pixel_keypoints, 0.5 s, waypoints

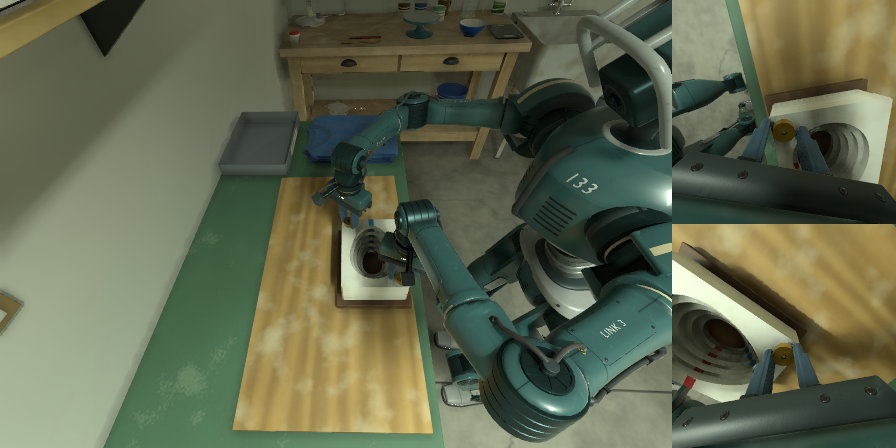R 35 -9 841, 4 64 76, -74 -50 46, 26. L 153 122 723, 4 64 76, -91 -29 29, 37. Base. Camera 749, -4 -65 -76

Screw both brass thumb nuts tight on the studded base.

R512445500517499502507488498 L571532499556575493573579506 B500500500
